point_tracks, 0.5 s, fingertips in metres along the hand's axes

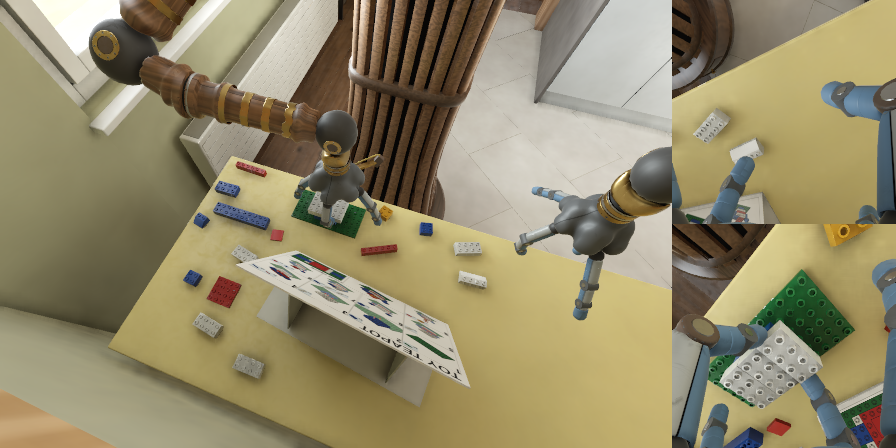R 2 -45 860, 0 46 89, -36 83 -43, 56, tips 0 -36 178, 116 0 177, -1 40 178, -115 0 177. L 485 57 716, 0 46 89, 100 0 0, 106, tips 0 62 179, 146 0 158, 0 -63 179, -146 0 157. Base. Camera 1493, 0 -46 -89
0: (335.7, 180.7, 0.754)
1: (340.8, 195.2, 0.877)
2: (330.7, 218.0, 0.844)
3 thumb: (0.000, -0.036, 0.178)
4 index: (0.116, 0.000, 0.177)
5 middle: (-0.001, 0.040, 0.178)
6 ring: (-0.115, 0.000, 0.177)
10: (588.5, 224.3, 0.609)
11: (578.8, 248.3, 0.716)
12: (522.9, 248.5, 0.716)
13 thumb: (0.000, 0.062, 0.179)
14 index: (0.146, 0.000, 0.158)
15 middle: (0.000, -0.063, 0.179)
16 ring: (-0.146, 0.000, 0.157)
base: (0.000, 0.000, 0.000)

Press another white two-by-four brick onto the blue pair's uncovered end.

0: (335.9, 182.6, 0.763)
1: (340.0, 198.9, 0.883)
2: (331.9, 217.0, 0.857)
3 thumb: (0.000, -0.006, 0.162)
5 middle: (0.000, -0.003, 0.153)
10: (588.5, 224.5, 0.609)
11: (578.7, 248.4, 0.716)
12: (522.9, 248.6, 0.716)
13 thumb: (0.000, 0.063, 0.179)
16 ring: (-0.147, 0.000, 0.157)
